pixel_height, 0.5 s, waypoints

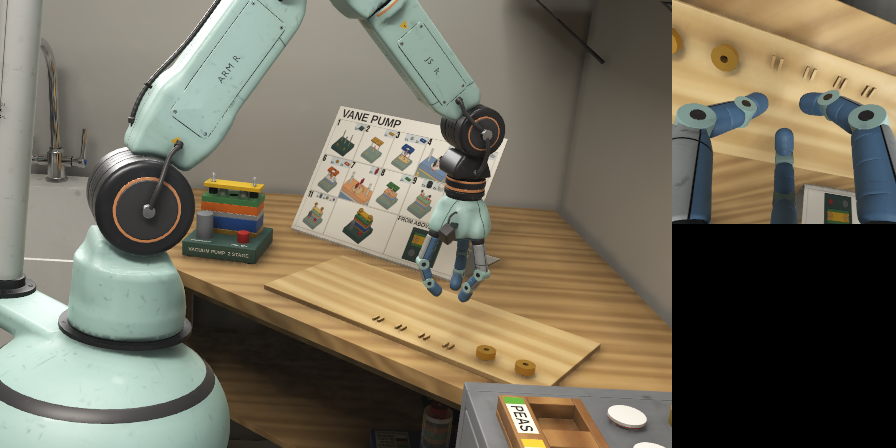R 212 455 1133, 0 100 1, -62 -1 78, 32, tips 0 -24 147, 20 12 146, -20 12 146. Base. Camera 558, 2 31 95, 100 -7 0

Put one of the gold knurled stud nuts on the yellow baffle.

R488326062499489499499t500500500i500500500m500500500 B500500500
